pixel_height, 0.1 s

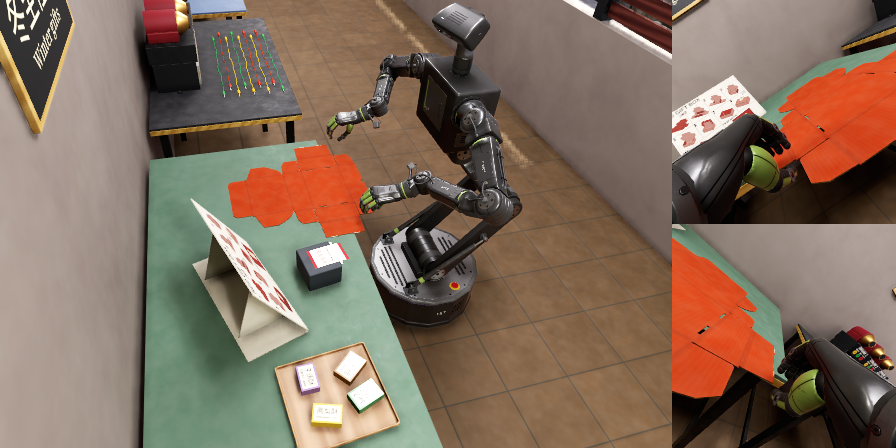R 32 1149 1767, -43 90 1, -89 -42 -15, 25, tips 15 27 124, 21 67 125, 4 68 125, -12 68 122, -28 70 110. L 152 1152 1325, -43 90 8, 90 42 11, 26, tips 15 -26 124, 21 -68 125, 4 -67 125, -12 -68 122, -28 -70 109. Base. Camera 1198, 2 68 73, 100 -3 0

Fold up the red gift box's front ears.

R335137048495502518500t500500500i500500500m500500500r500500500l500500500 L369208045498503519501t500500500i500500500m500500500r500500500l500500500 B500500500
